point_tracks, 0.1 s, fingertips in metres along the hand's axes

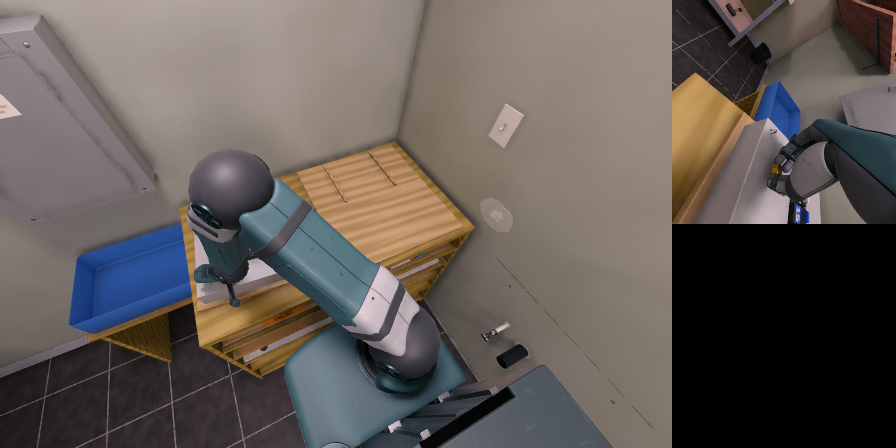R -360 163 833, 0 23 97, -100 -1 0, 15, tips 16 33 124, 21 63 125, 5 63 125. Base. Head -24 54. Camera 870, 0 -59 -81
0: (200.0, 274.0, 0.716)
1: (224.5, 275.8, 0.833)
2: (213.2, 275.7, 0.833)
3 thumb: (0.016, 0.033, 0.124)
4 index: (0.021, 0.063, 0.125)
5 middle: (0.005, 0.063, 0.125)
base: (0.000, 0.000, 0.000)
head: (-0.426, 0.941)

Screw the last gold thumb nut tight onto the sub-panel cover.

0: (200.2, 274.0, 0.716)
1: (222.4, 275.8, 0.833)
2: (215.6, 275.7, 0.833)
3 thumb: (0.016, 0.034, 0.124)
head: (-0.425, 0.940)
